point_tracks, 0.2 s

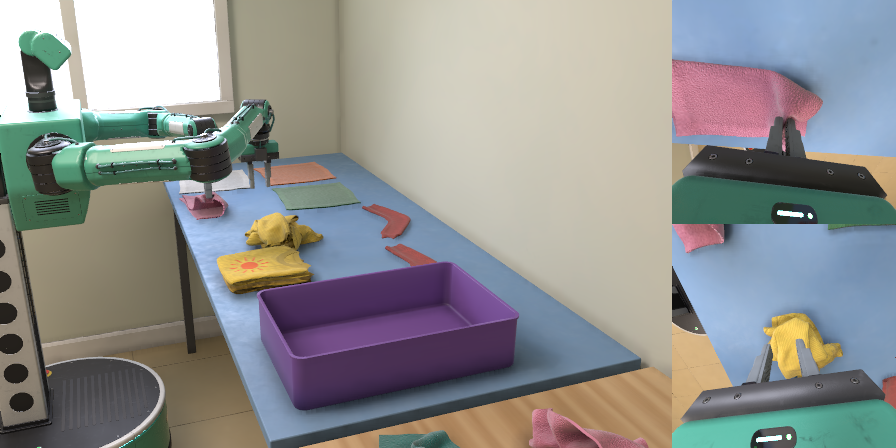R -221 -119 2054, 2 94 34, 95 -13 29, 35. L -409 -96 2264, 5 97 23, 33 20 -92, 6. Base. Camera 740, -2 -94 -34
0: (256.7, 141.8, 2.013)
1: (249.7, 183.3, 2.045)
2: (268.3, 181.2, 2.062)
10: (204.1, 156.1, 2.236)
11: (208.3, 193.9, 2.252)
12: (206.9, 192.6, 2.276)
base: (0.000, 0.000, 0.000)

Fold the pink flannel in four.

0: (256.6, 141.9, 2.013)
1: (249.7, 183.3, 2.046)
2: (268.2, 181.2, 2.062)
10: (202.3, 149.9, 2.250)
11: (206.9, 187.5, 2.260)
12: (205.5, 186.7, 2.285)
